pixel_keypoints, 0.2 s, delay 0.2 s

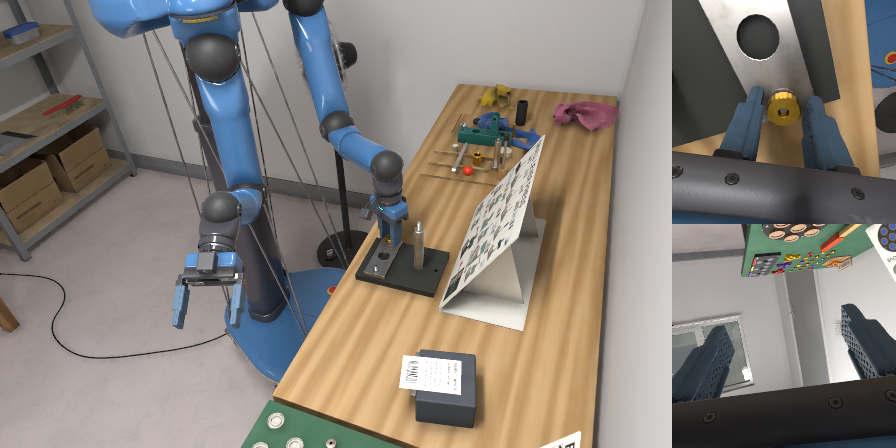R -230 172 922, -2 89 -45, 99 -4 -11, 94. L 145 34 1380, 10 78 62, -59 -46 67, 35. Base. Camera 1717, -10 -78 -61

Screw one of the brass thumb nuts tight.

L551463501543518489564517512 B500500500
